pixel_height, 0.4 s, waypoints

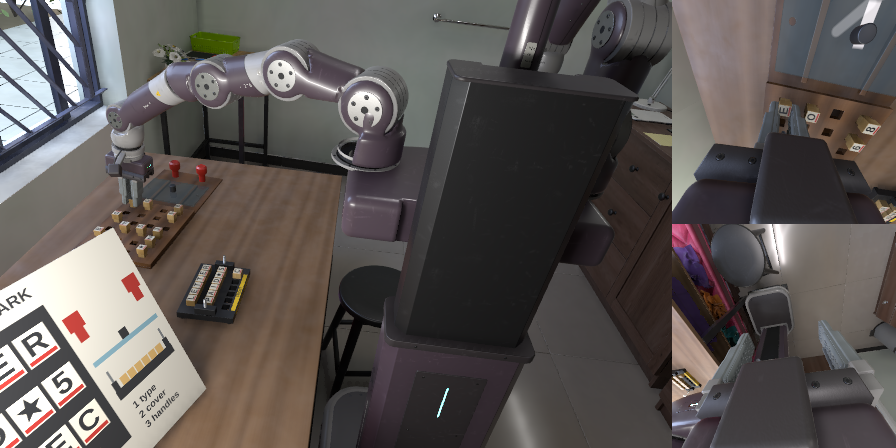R 468 382 1013, 0 100 0, 100 0 -8, 94. L -449 622 998, -9 99 4, 98 10 -16, 16. Base. Camera 661, 5 54 84, 100 -10 0

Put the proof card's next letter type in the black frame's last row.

L129187070501500501497 B500500500
